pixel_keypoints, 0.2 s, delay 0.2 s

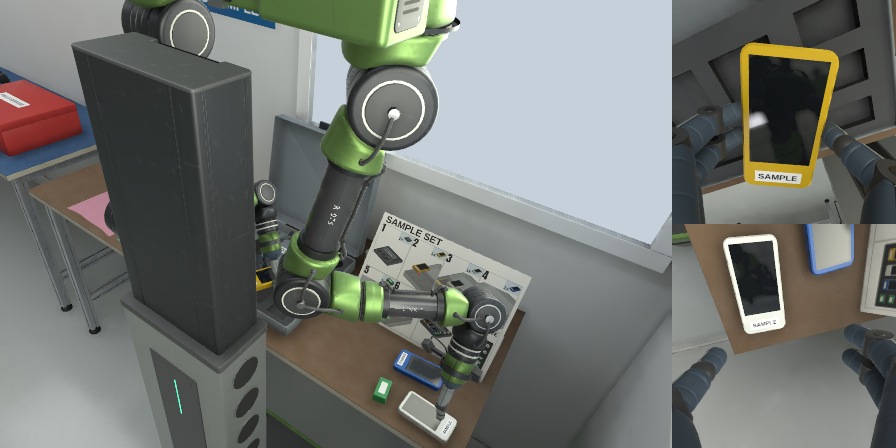R 256 365 979, 10 72 69, 61 -59 53, 100, tips 0 -59 145, 12 58 147, -12 58 146. L -188 144 1276, -8 81 58, 48 54 -69, 60, tips 0 38 145, 12 -39 146, -12 -39 146. Base. Camera 982, 9 -80 -59

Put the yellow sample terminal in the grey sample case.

R621707500602784498629715502t500500500i500501500m500500500 L411506531418564538406546523t500476494i500521496m500521496
